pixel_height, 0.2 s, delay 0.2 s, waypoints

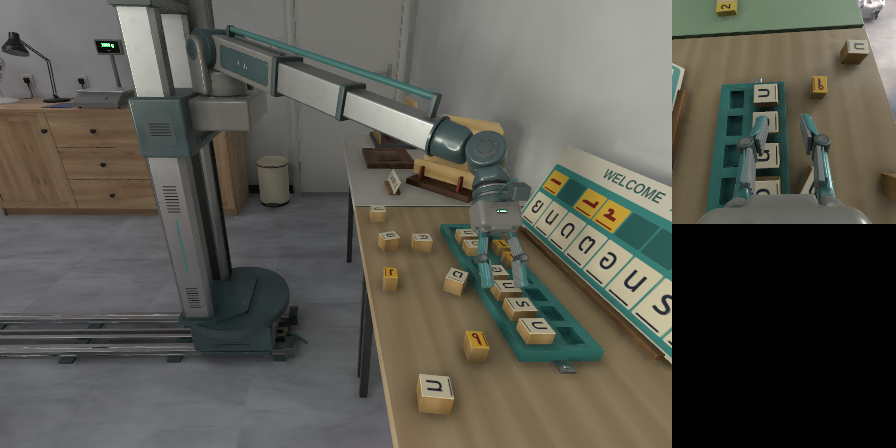R 283 341 471, 1 72 -69, -100 0 -1, 42. Base. Camera 421, 1 46 89, 100 -1 0

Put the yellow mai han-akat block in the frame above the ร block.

R436261081492506501501 B500500500
